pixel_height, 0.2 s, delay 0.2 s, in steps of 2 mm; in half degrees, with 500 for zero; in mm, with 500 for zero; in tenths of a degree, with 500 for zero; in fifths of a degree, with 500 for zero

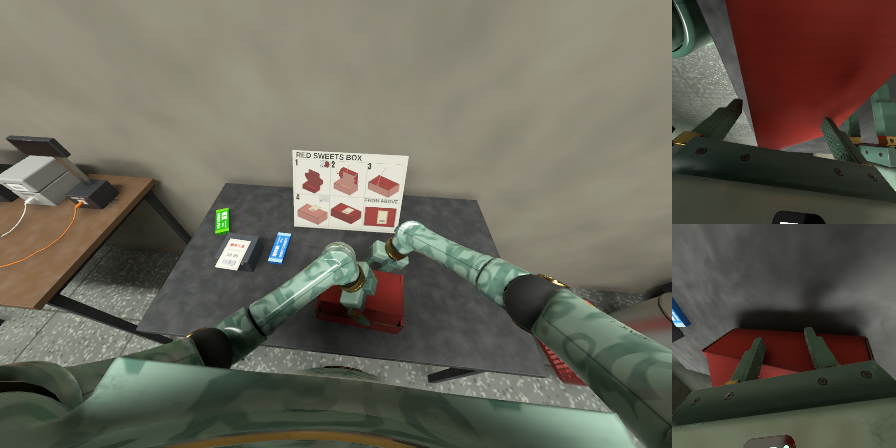R 121 681 355, -41 91 0, 91 41 -11, 56. L 93 622 227, 43 90 -7, 27 -6 96, 110. Base. Head 5 51. Camera 1536, 0 78 63, 100 0 0

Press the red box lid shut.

R371268428 L369301450480496504500 B500500500
